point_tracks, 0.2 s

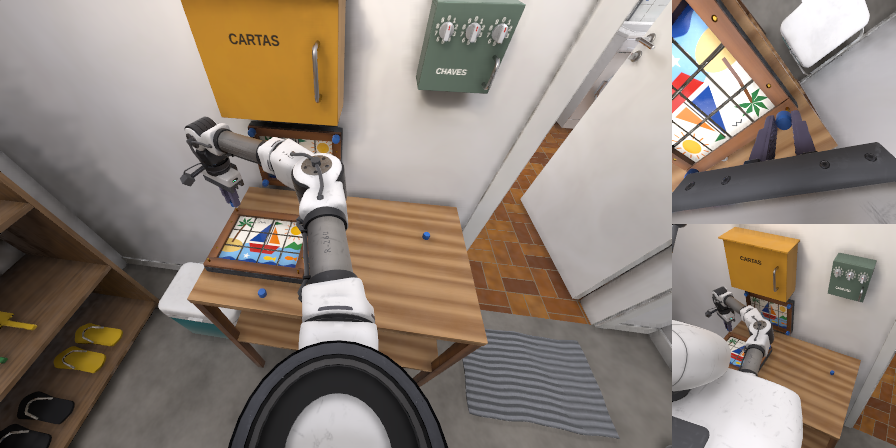R -319 -72 784, 0 65 76, -85 -40 35, 21. Base. Camera 635, 0 -65 -76
0: (218.1, 168.1, 0.693)
1: (236.4, 202.3, 0.777)
2: (227.1, 197.4, 0.791)
base: (0.000, 0.000, 0.000)

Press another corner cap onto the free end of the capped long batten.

0: (217.2, 167.6, 0.695)
1: (233.2, 200.4, 0.783)
2: (228.6, 198.0, 0.790)
